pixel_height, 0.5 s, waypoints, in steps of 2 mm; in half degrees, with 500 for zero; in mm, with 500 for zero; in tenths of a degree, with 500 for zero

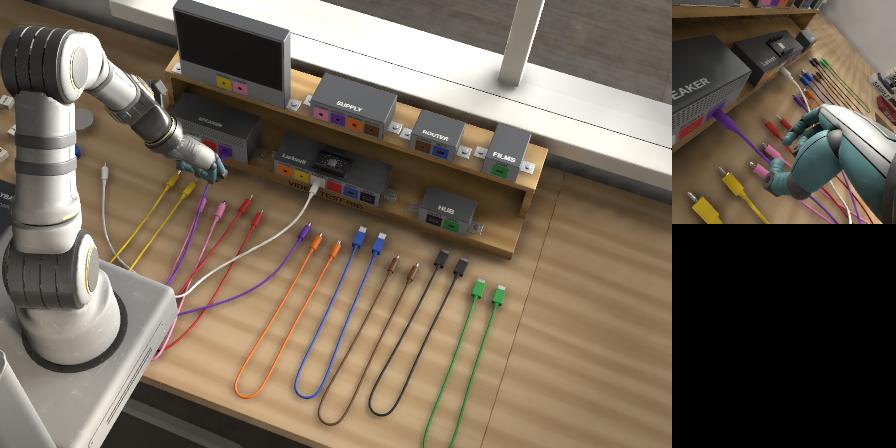R -182 1304 973, -5 99 13, 94 9 -32, 11, tips 14 23 90, 14 56 92, 6 36 62. Base. Camera 2160, 3 83 56, 100 -4 0

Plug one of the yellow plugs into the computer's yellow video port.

R185181412500498502501t499499500i500500500m500500500
